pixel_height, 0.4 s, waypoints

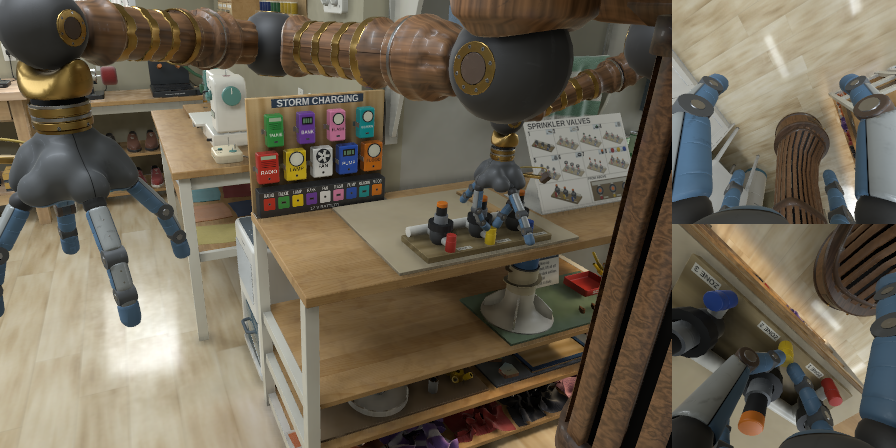R 420 554 1244, 1 100 1, -94 1 -34, 10, tips 0 -10 178, 143 0 160, 0 19 179, -143 0 160. L -293 314 549, 0 100 0, -65 0 76, 195, tips 0 110 179, 110 0 179, 0 -110 179, -110 0 179. Camera 639, 0 41 91, 100 0 0

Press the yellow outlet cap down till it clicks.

R491223085499500501490t500505498i495500504m500489496r504500504 L095271327
